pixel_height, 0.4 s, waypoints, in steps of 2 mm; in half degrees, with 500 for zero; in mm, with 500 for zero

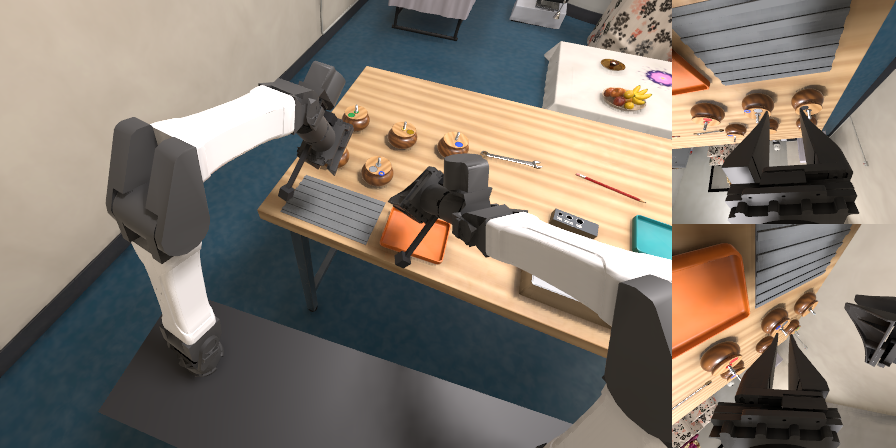R 130 538 423, -35 53 77, -70 -69 16, 15. L -24 516 506, 25 84 48, -88 0 47, 40. Camera 1495, 0 83 56, 100 0 0

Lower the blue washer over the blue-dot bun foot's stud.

R389184474506541544500 L286185490494486503500
